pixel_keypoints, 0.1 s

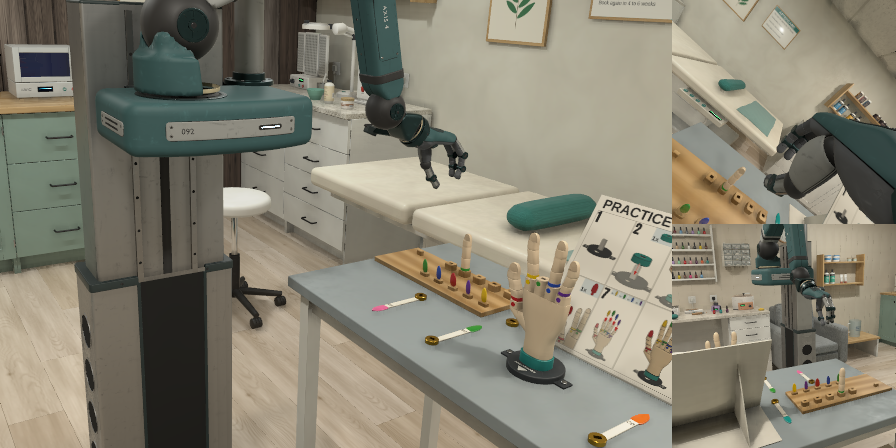R 229 -99 1412, 26 84 48, 80 -47 38, 35, tips 16 22 124, 21 72 126, 4 72 126. Base. Camera 587, 5 -95 -31

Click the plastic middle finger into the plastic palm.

R608365522604451516623438518t500500500i500500500m500499500 B500500500
